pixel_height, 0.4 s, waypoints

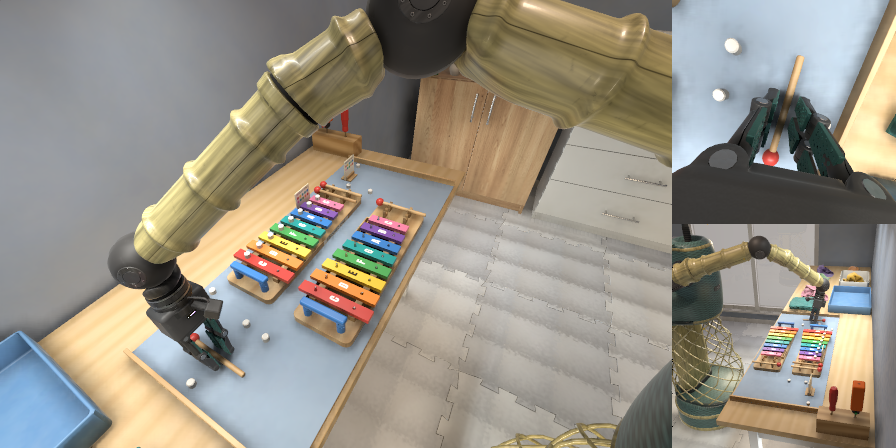R -257 545 291, 19 98 -11, -51 0 -86, 24. Base. Camera 581, -3 64 77, 100 5 0

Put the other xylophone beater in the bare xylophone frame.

R213349036500499500484 B500500500
